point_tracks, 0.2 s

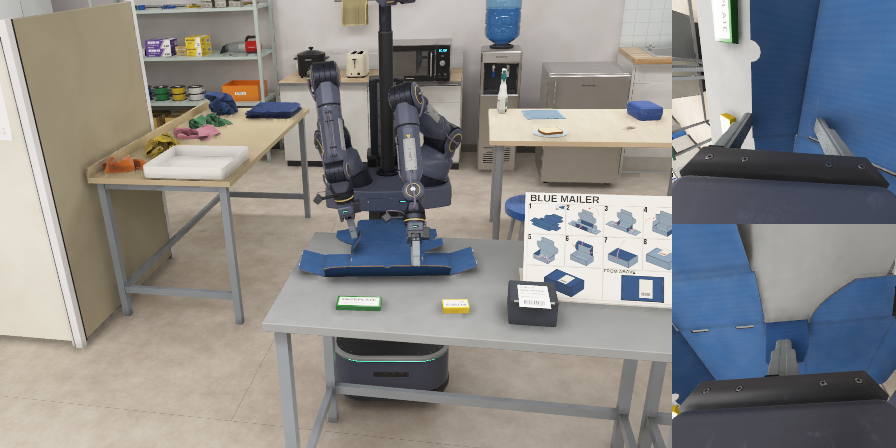R 60 34 2101, 25 90 37, 6 -39 92, 0. L 241 122 1919, 0 98 -19, 7 19 98, 90. Base. Camera 912, -5 -92 -39
0: (344.2, 200.3, 2.057)
1: (353.0, 234.5, 2.092)
2: (353.2, 232.0, 2.110)
10: (413.5, 224.5, 1.943)
11: (413.8, 265.8, 1.973)
12: (415.6, 261.0, 1.865)
base: (0.000, 0.000, 0.000)

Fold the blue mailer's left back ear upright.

0: (350.9, 207.5, 2.065)
1: (359.6, 241.5, 2.099)
2: (359.8, 238.8, 2.119)
10: (413.5, 229.4, 1.948)
11: (414.0, 270.6, 1.976)
12: (415.6, 265.9, 1.871)
